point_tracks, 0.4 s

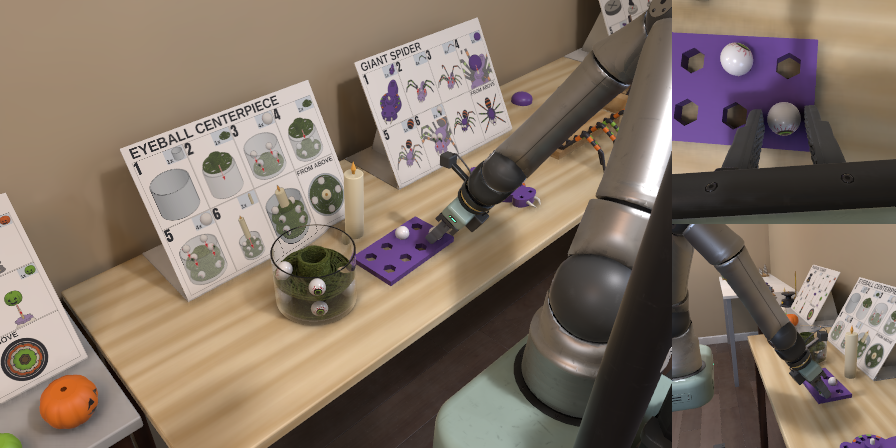R 207 16 1243, -39 49 78, 61 -49 62, 35. Base. Camera 788, -4 -80 -60
0: (470.7, 199.8, 1.150)
1: (430.1, 237.6, 1.226)
2: (444.0, 224.1, 1.260)
base: (0.000, 0.000, 0.000)

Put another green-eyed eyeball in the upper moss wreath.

0: (460.2, 189.4, 1.153)
1: (429.6, 235.8, 1.225)
2: (443.4, 222.3, 1.259)
